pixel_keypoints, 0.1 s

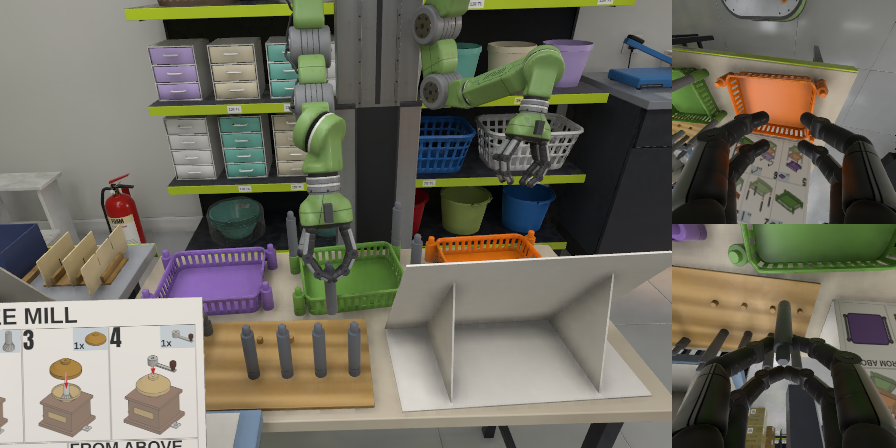R -10 92 778, 7 98 16, 99 -9 12, 14, tips 18 -16 145, 18 15 145, -18 5 141, -18 -5 142. L 423 -105 1005, -15 97 21, 98 12 13, 34, tips 18 25 147, 18 -25 147, -18 -25 147, -18 25 147. Base. Camera 613, -3 -87 -50

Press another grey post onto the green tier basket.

R467453520465550522477549519t500529484i500462476m500471481r500529481 L691354500690434500667430500t500501500i500500500m500500500r500500500 B500500500
